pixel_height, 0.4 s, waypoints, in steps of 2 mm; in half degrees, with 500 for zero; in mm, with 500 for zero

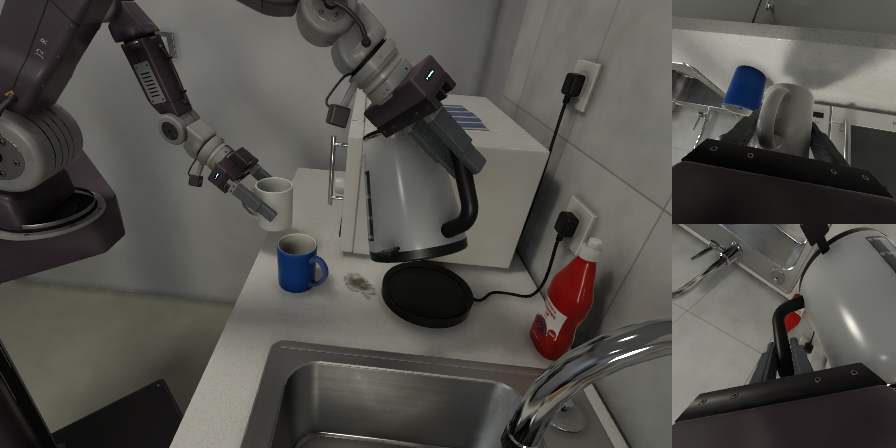R 186 181 487, 76 65 -9, -39 56 73, 23. L -103 390 738, 80 56 -22, 26 0 96, 78. Camera 1421, 3 50 86, 100 -6 0

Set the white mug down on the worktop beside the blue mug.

R492210584522503509477 L298210503500477501490
